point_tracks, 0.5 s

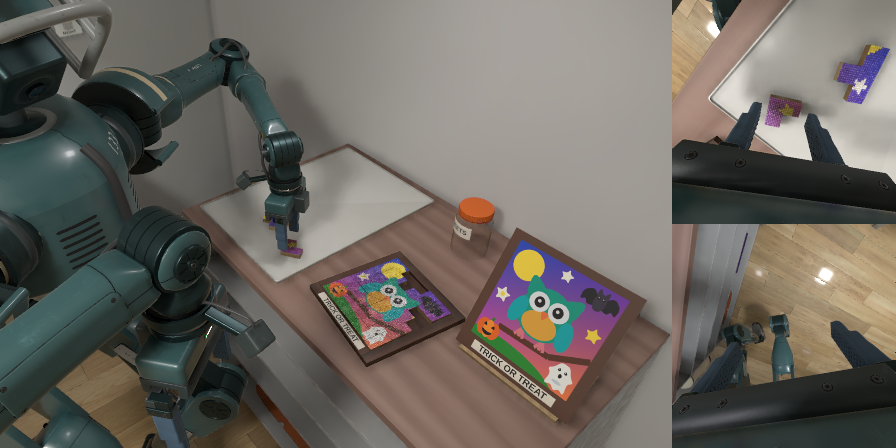R -148 186 585, -1 79 61, -20 60 -77, 110. L -101 24 1130, -1 79 61, 30 -58 76, 55. Base. Camera 756, 1 -79 -61
0: (181.8, 317.3, 0.511)
1: (222.0, 345.6, 0.635)
2: (174.7, 446.1, 0.535)
10: (284.6, 187.2, 1.057)
11: (293.7, 223.9, 1.158)
12: (280.8, 244.9, 1.102)
base: (0.000, 0.000, 0.000)

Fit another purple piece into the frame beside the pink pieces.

10: (285.2, 192.2, 1.064)
11: (294.2, 228.2, 1.166)
12: (281.4, 249.3, 1.109)
